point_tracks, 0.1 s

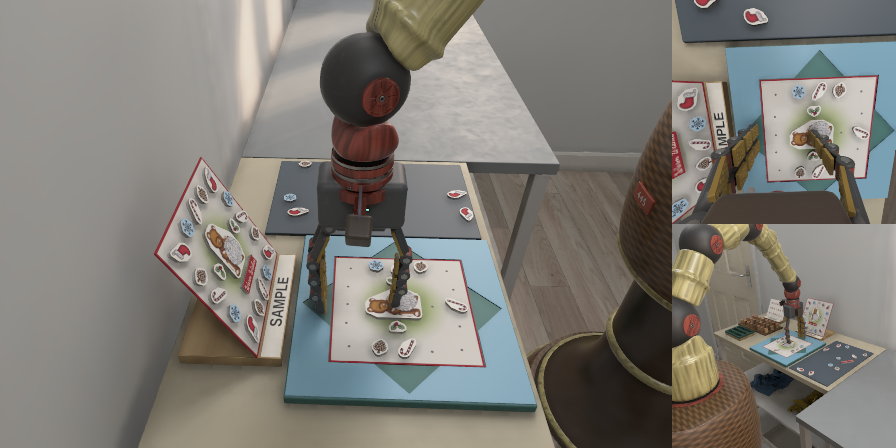R 28 86 628, 1 78 62, 100 1 -3, 80. Camera 495, 0 -78 -63
0: (359.8, 216.0, 0.553)
1: (317.8, 290.8, 0.630)
2: (397.4, 292.3, 0.627)

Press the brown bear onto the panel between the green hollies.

0: (360.4, 213.6, 0.551)
1: (317.6, 288.8, 0.627)
2: (397.0, 290.7, 0.624)
